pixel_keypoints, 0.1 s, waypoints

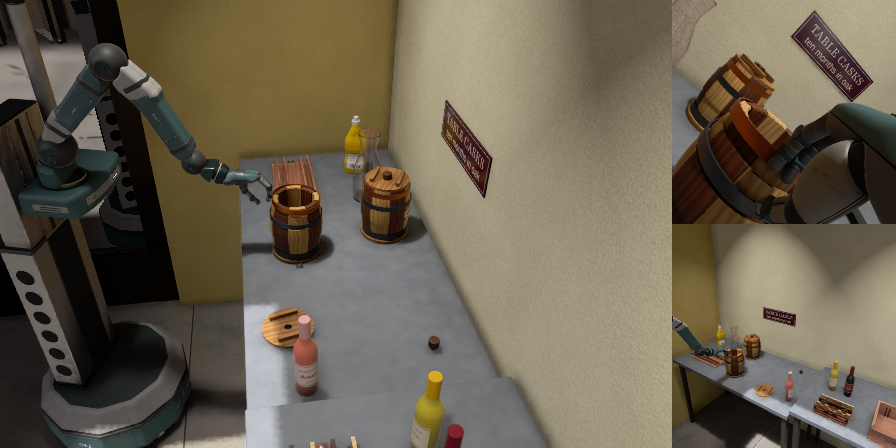R -232 -81 1769, 44 74 51, 90 -34 -28, 23, tips 16 28 125, 23 67 125, 6 65 125. Base. Camera 1169, 1 -81 -58

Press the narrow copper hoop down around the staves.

R408401489420451490435443489t500500500i501500500m500501501 B500500500
